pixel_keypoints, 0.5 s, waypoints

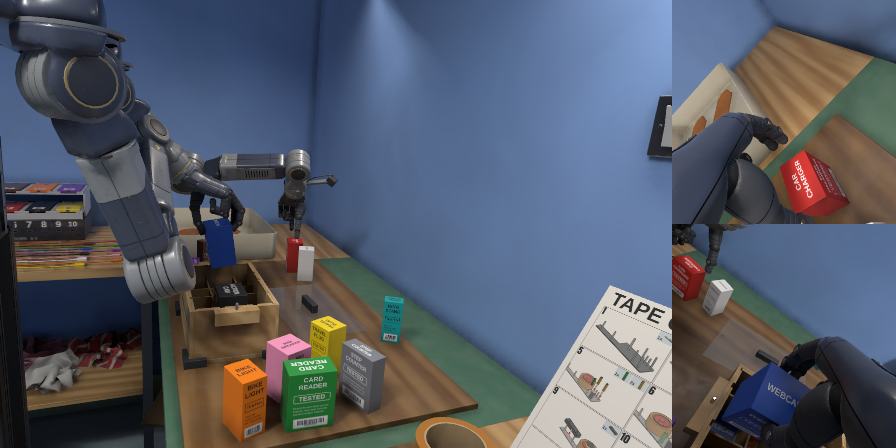R -262 6 997, 4 95 31, 93 -15 34, 51, tips 15 14 124, 24 80 125, 6 80 125, -10 42 56, -22 41 51. L -122 20 1369, -8 97 22, 16 23 -96, 82, tips 15 2 124, 23 -95 126, 6 -96 125, -10 -40 66, -22 -39 59. Base. Camera 462, 8 -97 -22

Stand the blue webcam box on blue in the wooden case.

R375439507369521507395515503t501512499i500494499m500495499r500499501l500500500 L460467506459530510458518503t500495500i500502500m500503500r500500501l501500500 B500500500
